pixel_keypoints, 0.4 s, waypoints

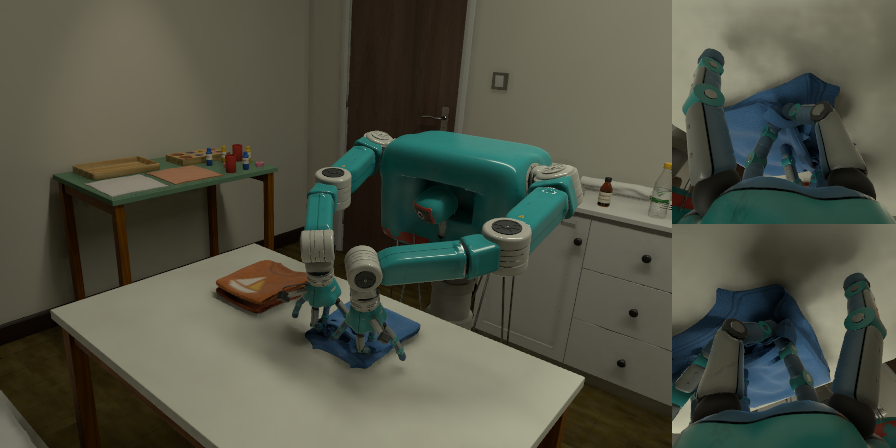R -27 226 1238, 5 84 53, 41 -50 76, 0, tips 0 -18 122, 75 0 122, 0 -7 121, -76 0 122. L 69 264 1152, 8 83 54, -40 53 -75, 1, tips 0 8 121, 76 0 122, 0 -7 121, -82 0 119. Base. Camera 655, 3 -94 -33

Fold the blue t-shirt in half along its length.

R484584500485651497488643497t500507497i509500495m500500496r491500495 L528617502529686499532680495t500504500i508500495m500499500r494500496 B500500500
